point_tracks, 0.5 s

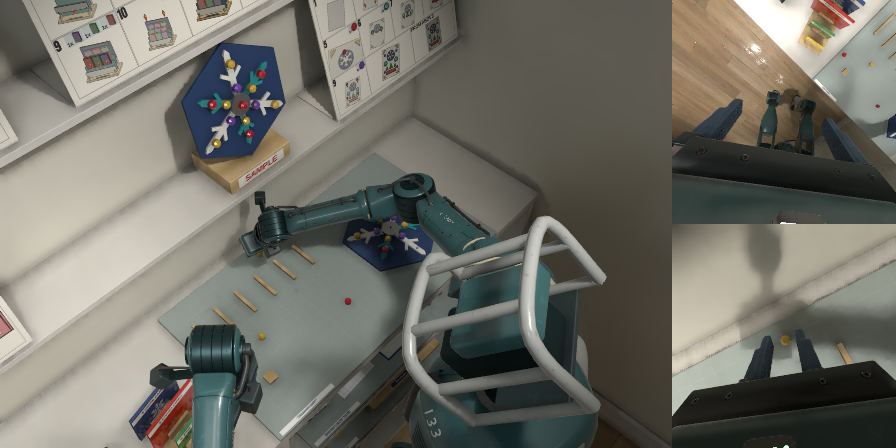R -182 51 1648, -25 22 94, 86 -40 32, 32. L -147 288 1015, 1 64 77, 27 -75 61, 110. Base. Camera 1354, -1 -64 -77
0: (266.7, 233.9, 1.535)
1: (249.0, 248.8, 1.639)
2: (268.4, 239.8, 1.656)
10: (224.0, 381.6, 0.922)
11: (249.9, 379.9, 1.055)
12: (218.4, 461.4, 0.975)
base: (0.000, 0.000, 0.000)

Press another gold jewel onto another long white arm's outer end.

0: (267.1, 234.5, 1.537)
1: (249.3, 249.3, 1.642)
2: (268.6, 240.3, 1.659)
10: (224.1, 381.6, 0.922)
11: (249.9, 379.9, 1.055)
12: (218.5, 461.4, 0.975)
